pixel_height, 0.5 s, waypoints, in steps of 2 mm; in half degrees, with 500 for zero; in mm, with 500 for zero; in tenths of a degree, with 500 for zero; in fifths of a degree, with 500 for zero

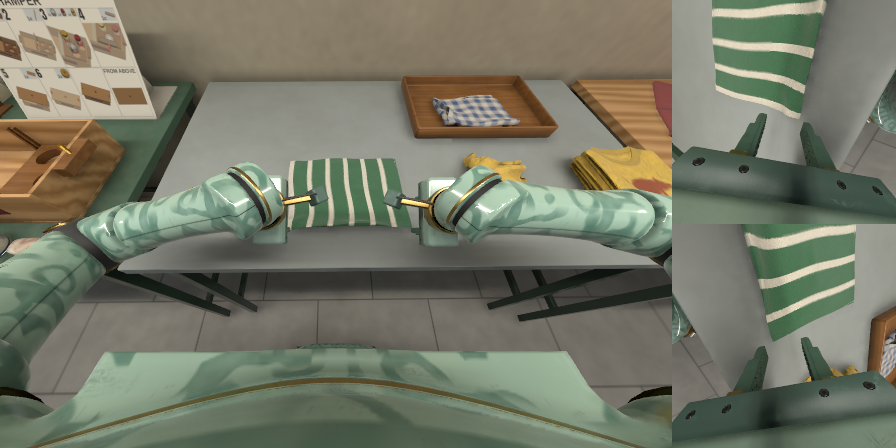R 172 404 250, 1 88 47, -1 -47 88, 47. L -109 404 252, 0 89 45, 0 45 -89, 48. Base. Head 0 60. Camera 1271, 0 87 50, 100 0 0

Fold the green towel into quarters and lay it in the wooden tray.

R418202445474500501513 L284201445474500500512 B500500500
